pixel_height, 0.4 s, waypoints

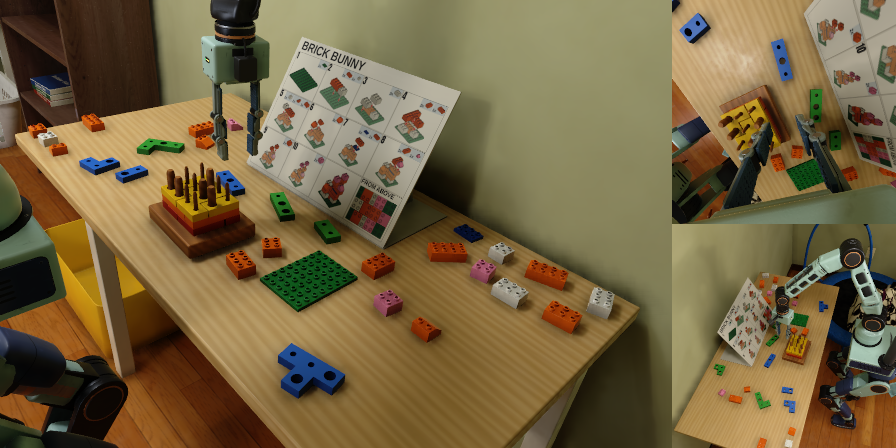R -146 394 870, -1 100 0, 86 1 52, 43. Base. Camera 539, 4 53 85, 100 -7 0

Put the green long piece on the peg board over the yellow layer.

R288186076500523500500 B500500500
